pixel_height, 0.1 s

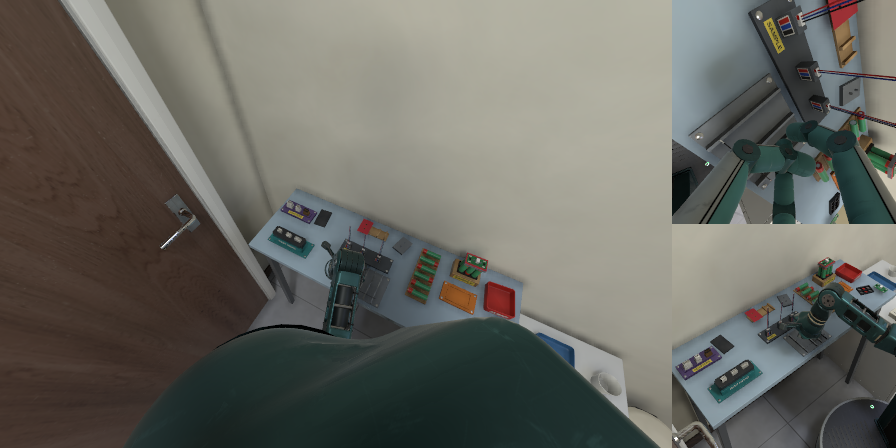R 72 758 346, 45 82 36, 88 -46 -6, 14, tips 0 22 125, 10 6 152, -10 6 153. Base. Head -35 55. Camera 824, 0 82 57, 100 0 0

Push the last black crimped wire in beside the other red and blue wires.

R356271063495511514499t500500498i500500500m500500499 B500500500
